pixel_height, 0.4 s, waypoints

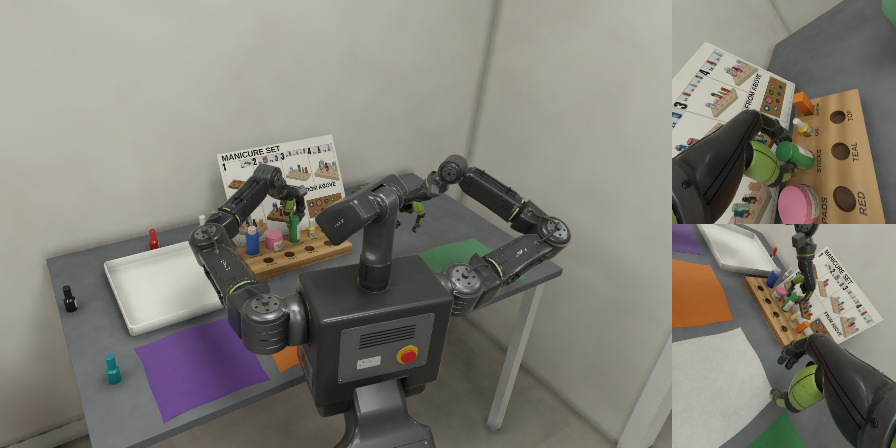R 237 786 1317, 1 100 -2, -89 1 45, 38, tips 15 20 124, 24 73 125, 6 73 125, -10 41 65, -21 39 59. L -93 863 1452, 2 100 3, -48 3 -88, 28, tips 15 -23 124, 24 -66 126, 7 -65 126, -10 -43 56, -22 -42 51. Base. Camera 967, 2 51 86, 100 -5 0

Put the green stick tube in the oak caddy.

R405225180500500500499t500499500i500500500m500500500r500500500l500500500 L293220101500500500485t502488498i499507498m500505498r500500500l501500500
